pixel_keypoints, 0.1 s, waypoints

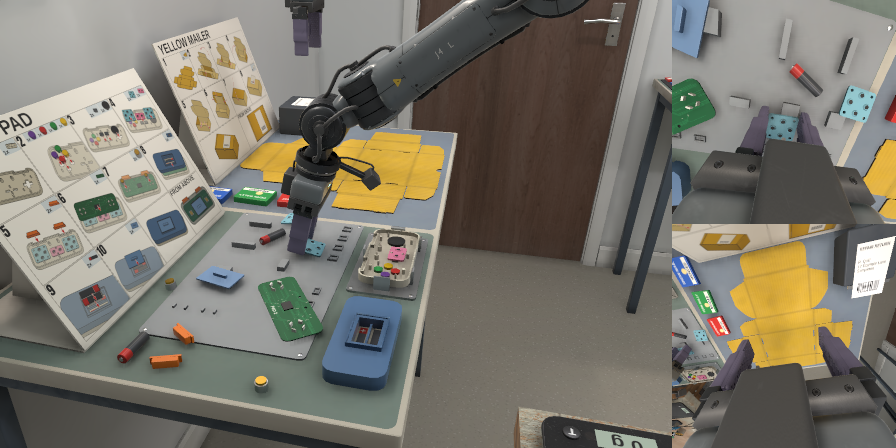R -60 -387 1241, 0 89 45, 24 -44 87, 94. L -58 24 950, -21 85 49, 21 -45 87, 42. Base. Camera 470, 0 -89 -45

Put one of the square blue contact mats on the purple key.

R471147499 L478423500469507497461531502 B500500500
